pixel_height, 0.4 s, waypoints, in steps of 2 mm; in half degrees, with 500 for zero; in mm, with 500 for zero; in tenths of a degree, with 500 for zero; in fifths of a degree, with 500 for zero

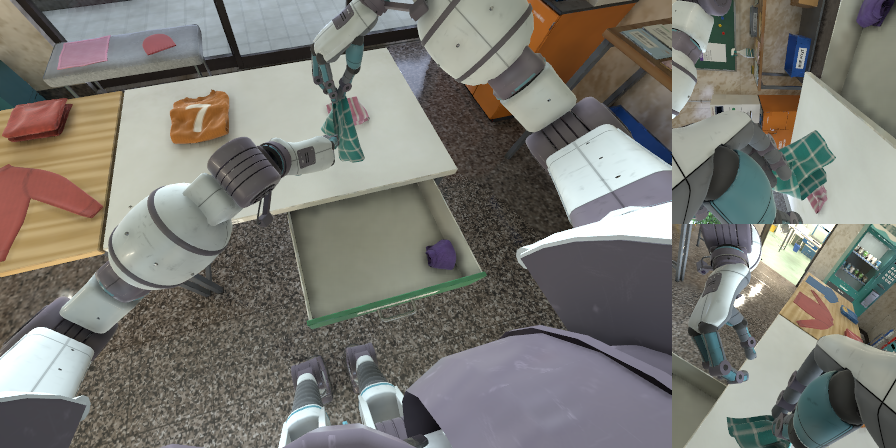R 3 406 540, 0 100 1, -97 0 -26, 0, tips 22 50 153, 29 66 156, 5 63 154. L -69 482 432, -20 62 76, -97 0 -25, 40, tips 22 -28 153, 30 -88 155, 6 -89 154. Base. Head -15 64. Camera 1512, 0 90 44, 100 0 0

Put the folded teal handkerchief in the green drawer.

R336091553t504531486i500474488m501491495 L325145522516500505495t500494499i500505499m500503499 B500500500 E501500
